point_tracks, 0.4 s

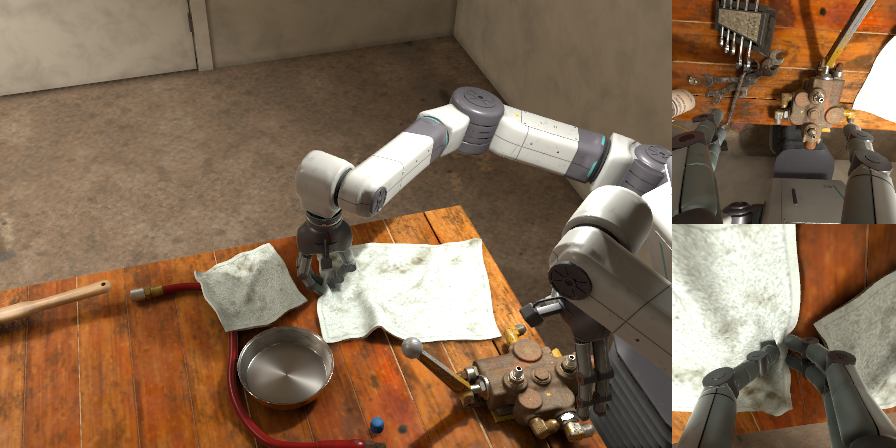R -20 103 1324, -1 74 68, -99 7 -9, 7, tips 0 -15 146, 12 9 147, -12 9 147. L 296 177 973, 0 73 68, -27 -65 71, 126, tips 0 75 145, 12 -74 147, -12 -74 147. Camera 1853, 0 -73 -68
0: (323.2, 231.5, 1.243)
1: (331.1, 280.3, 1.325)
2: (316.0, 281.5, 1.323)
3: (0.000, -0.015, 0.146)
4: (0.012, 0.009, 0.147)
5: (-0.012, 0.009, 0.147)
10: (583.4, 297.8, 0.891)
11: (536.9, 317.5, 1.024)
12: (591.2, 405.8, 0.921)
13: (0.000, 0.075, 0.145)
14: (0.012, -0.074, 0.147)
15: (-0.012, -0.074, 0.147)

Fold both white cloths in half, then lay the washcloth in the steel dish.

0: (323.0, 233.2, 1.245)
1: (329.0, 281.9, 1.327)
2: (317.4, 282.8, 1.325)
3: (0.000, -0.017, 0.145)
4: (0.012, 0.000, 0.147)
5: (-0.012, 0.000, 0.147)
10: (583.1, 297.6, 0.891)
11: (536.6, 317.4, 1.024)
12: (590.8, 405.6, 0.921)
